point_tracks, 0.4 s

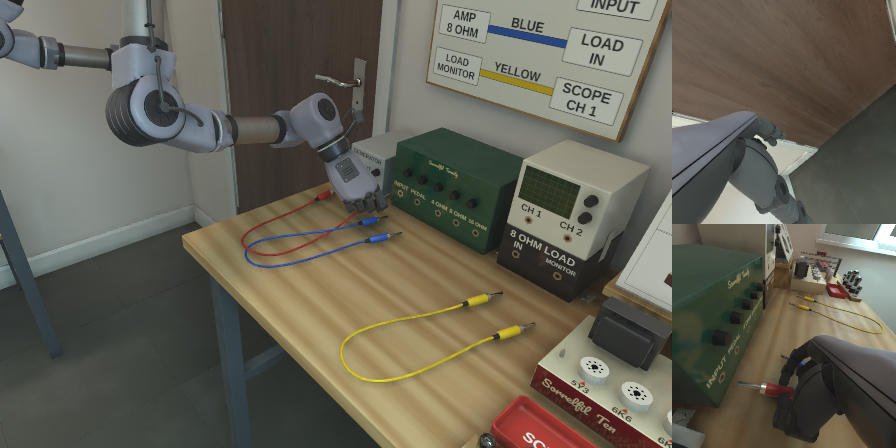R 75 -35 1007, 27 60 75, 47 60 -65, 2, tips 15 33 108, 22 56 110, 5 45 63, -12 43 56, -28 39 52. L -496 -263 1438, -33 70 64, -68 30 -67, 96, tips 15 12 123, 26 -105 124, 5 -106 125, -16 -106 122, -40 -102 103. Base. Camera 542, 3 -84 -54
0: (357.1, 166.8, 0.917)
1: (368.0, 203.3, 1.014)
2: (373.6, 209.5, 1.000)
3: (0.015, 0.033, 0.108)
4: (0.022, 0.056, 0.110)
5: (0.005, 0.045, 0.063)
6: (-0.012, 0.043, 0.056)
7: (-0.028, 0.039, 0.052)
10: (172.9, 99.8, 1.361)
11: (150.0, 137.9, 1.399)
12: (185.6, 131.2, 1.477)
13: (0.015, 0.012, 0.123)
14: (0.026, -0.105, 0.124)
15: (0.005, -0.106, 0.125)
16: (-0.016, -0.106, 0.122)
17: (-0.040, -0.102, 0.103)
base: (0.000, 0.000, 0.000)

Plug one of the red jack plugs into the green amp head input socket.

0: (362.0, 166.1, 0.919)
1: (372.7, 202.9, 1.016)
2: (377.8, 208.4, 1.003)
3: (0.016, 0.039, 0.106)
4: (0.021, 0.050, 0.107)
5: (0.005, 0.044, 0.063)
7: (-0.027, 0.040, 0.051)
10: (172.8, 99.8, 1.362)
11: (150.0, 137.8, 1.399)
12: (185.5, 131.1, 1.477)
